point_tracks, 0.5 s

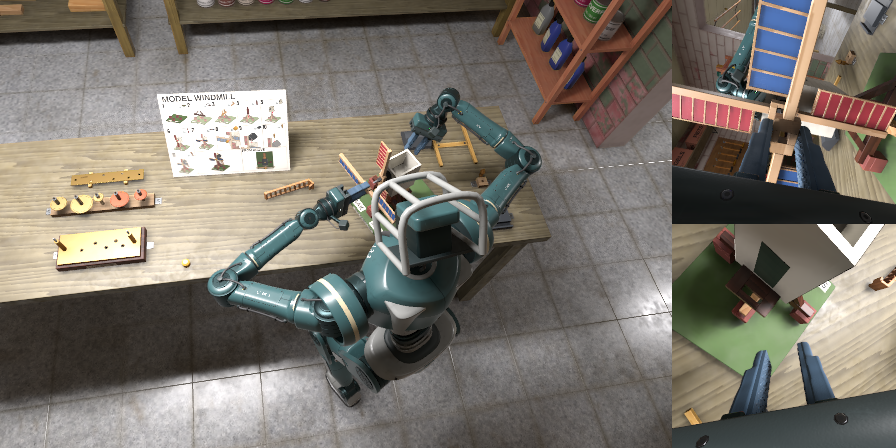R 257 -253 1585, -43 62 66, -90 -27 -33, 28. L 88 -109 1449, 84 -45 31, -7 47 88, 23. Base. Camera 1472, 7 -46 -88
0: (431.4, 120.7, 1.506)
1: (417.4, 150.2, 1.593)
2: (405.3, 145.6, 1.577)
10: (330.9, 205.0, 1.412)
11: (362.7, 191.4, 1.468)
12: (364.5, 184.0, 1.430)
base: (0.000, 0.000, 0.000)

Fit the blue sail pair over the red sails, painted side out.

0: (431.4, 120.8, 1.505)
1: (417.3, 150.3, 1.592)
2: (405.3, 145.6, 1.576)
10: (333.2, 204.0, 1.415)
11: (365.1, 188.2, 1.461)
12: (366.0, 184.7, 1.443)
